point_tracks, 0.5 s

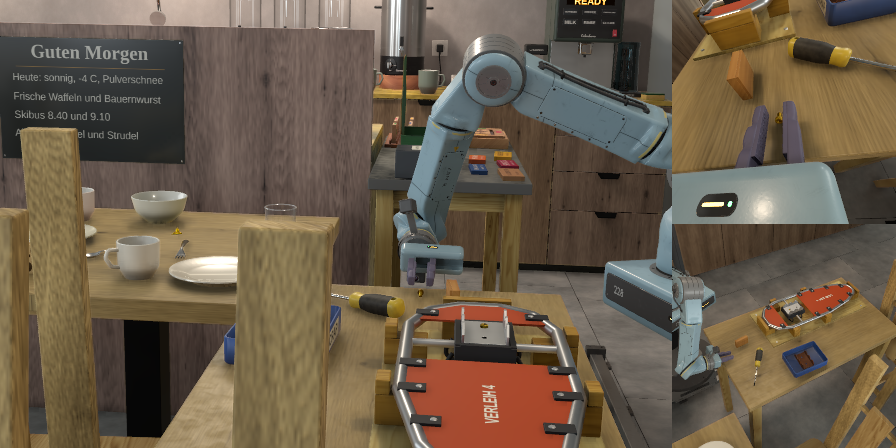R 130 88 1606, -12 43 -89, -99 -6 10, 18. Base. Camera 445, 2 -98 -21
0: (417.4, 243.6, 1.713)
1: (425.9, 277.5, 1.604)
2: (402.7, 276.0, 1.608)
base: (0.000, 0.000, 0.000)

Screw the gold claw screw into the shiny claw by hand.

0: (417.6, 245.1, 1.715)
1: (426.1, 279.4, 1.606)
2: (402.9, 277.9, 1.610)
